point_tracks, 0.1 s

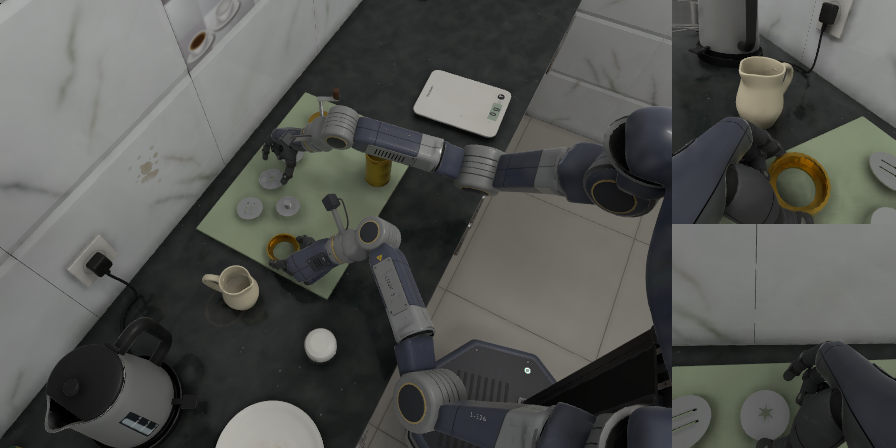R -142 -133 1142, -37 66 66, -57 -72 40, 45, tips 15 6 124, 15 88 125, 6 43 75, -10 40 66, -21 39 60. L -106 62 1061, -47 -10 88, 72 -62 32, 43, tips 17 -6 126, 15 -85 128, 6 -44 69, -10 -40 61, -21 -40 55. Base. Camera 1881, -3 -49 -87
0: (289.8, 125.7, 1.062)
1: (281.5, 175.6, 1.128)
2: (267.0, 156.8, 1.155)
3: (0.015, 0.006, 0.124)
4: (0.015, 0.088, 0.125)
5: (0.006, 0.043, 0.075)
6: (-0.010, 0.040, 0.066)
7: (-0.021, 0.039, 0.060)
10: (309.5, 260.5, 0.956)
11: (296.9, 242.1, 1.071)
12: (275.0, 260.7, 1.051)
13: (0.017, -0.006, 0.126)
14: (0.015, -0.085, 0.128)
15: (0.006, -0.044, 0.069)
16: (-0.010, -0.040, 0.061)
17: (-0.021, -0.040, 0.055)
base: (0.000, 0.000, 0.000)

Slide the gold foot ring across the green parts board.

0: (289.3, 125.7, 1.063)
1: (281.2, 175.7, 1.129)
2: (266.7, 156.9, 1.155)
3: (0.015, 0.005, 0.124)
4: (0.015, 0.089, 0.125)
10: (309.1, 261.2, 0.958)
11: (294.0, 245.2, 1.071)
12: (277.3, 259.4, 1.055)
13: (0.015, -0.014, 0.126)
14: (0.015, -0.080, 0.128)
15: (0.006, -0.044, 0.066)
16: (-0.010, -0.040, 0.059)
17: (-0.021, -0.040, 0.053)
